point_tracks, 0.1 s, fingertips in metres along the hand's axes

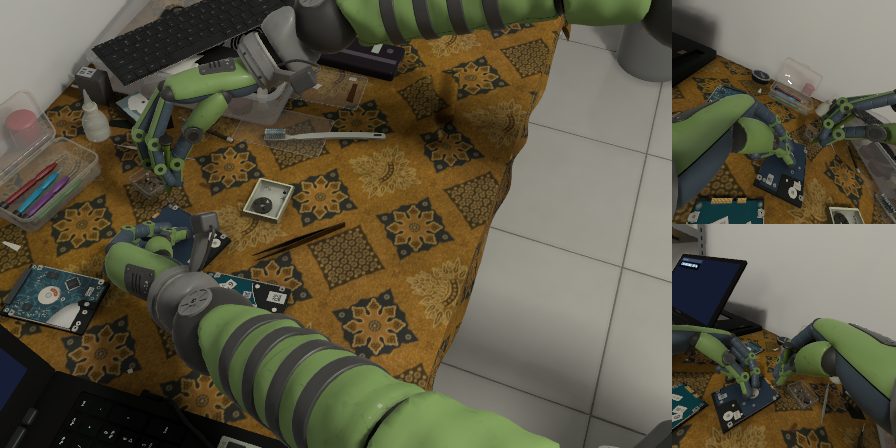R -188 -57 882, -37 84 39, -91 -23 -35, 0, tips 14 38 145, 23 46 143, 6 53 144. L -190 13 882, 9 -28 96, 100 4 -8, 0, tips 15 -32 146, 21 -51 144, 0 -33 81. Camera 1453, 0 -63 -78
0: (204.8, 79.3, 0.835)
1: (182.5, 176.0, 0.885)
2: (165.6, 171.6, 0.878)
3 thumb: (0.014, 0.038, 0.145)
4 index: (0.023, 0.046, 0.143)
5 middle: (0.006, 0.053, 0.144)
10: (136.6, 268.2, 0.767)
11: (180.1, 234.2, 0.881)
12: (163.3, 233.4, 0.883)
13 thumb: (0.015, -0.032, 0.146)
14 index: (0.021, -0.051, 0.144)
15 middle: (0.000, -0.033, 0.081)

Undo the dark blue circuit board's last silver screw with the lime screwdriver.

0: (204.5, 76.4, 0.832)
1: (182.1, 173.6, 0.882)
2: (165.2, 169.2, 0.876)
3 thumb: (0.016, 0.055, 0.143)
4 index: (0.021, 0.041, 0.140)
5 middle: (0.005, 0.038, 0.137)
10: (137.2, 269.4, 0.769)
11: (180.5, 235.7, 0.883)
12: (163.7, 234.9, 0.885)
13 thumb: (0.012, -0.029, 0.145)
15 middle: (0.000, -0.034, 0.081)
